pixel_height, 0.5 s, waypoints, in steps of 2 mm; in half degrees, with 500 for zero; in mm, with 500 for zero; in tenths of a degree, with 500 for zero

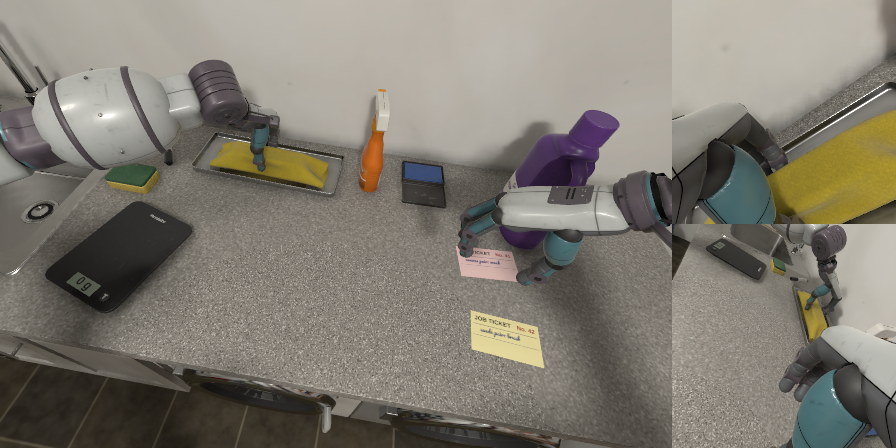R 273 389 246, 1 100 0, -81 1 59, 67, tips 21 14 153, 30 102 155, 5 102 155. L -144 525 622, 0 100 0, -19 0 -98, 46, tips 22 -21 154, 29 -86 155, 6 -87 155. Base. Camera 1473, 5 79 61, 100 -7 0

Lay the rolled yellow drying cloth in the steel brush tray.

R497259542500500500501t500500500i500500500m500500500 L266153473501501500524t500508500i500483500m500485500 B500500500
